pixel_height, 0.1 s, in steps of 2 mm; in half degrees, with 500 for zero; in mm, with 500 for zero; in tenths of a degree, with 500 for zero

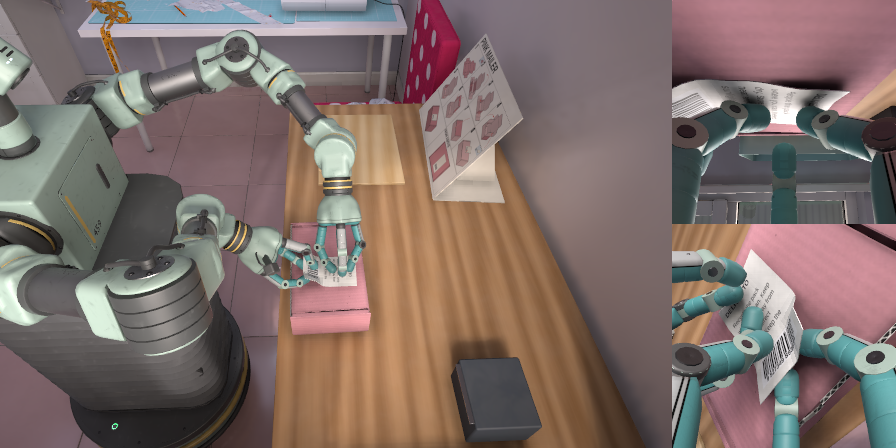R -53 704 503, 75 66 5, -66 75 -5, 20, tips 0 -17 147, 16 9 147, -16 12 145. L 19 704 507, 5 74 -67, 84 33 43, 23, tips 0 18 146, 18 -9 146, -17 -10 147. Base. Camera 1586, 1 75 66, 100 -1 0

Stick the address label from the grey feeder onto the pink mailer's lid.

R305267441500499500503t500500500i499500500m494500502 L340269437501500501513t500513504i507500503m500500500 B500500500
